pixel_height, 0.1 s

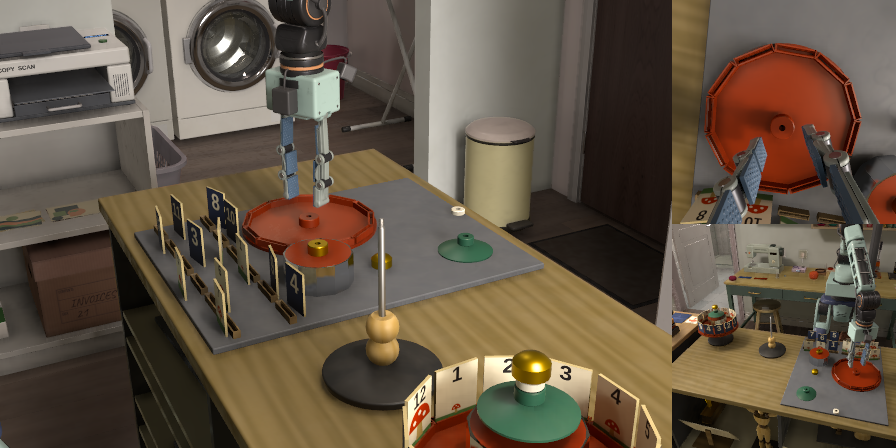R -60 505 1286, -1 100 0, 79 1 -61, 46. Base. Camera 582, -1 40 92, 100 3 0

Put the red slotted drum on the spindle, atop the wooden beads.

R306187076501500499500 B500500500
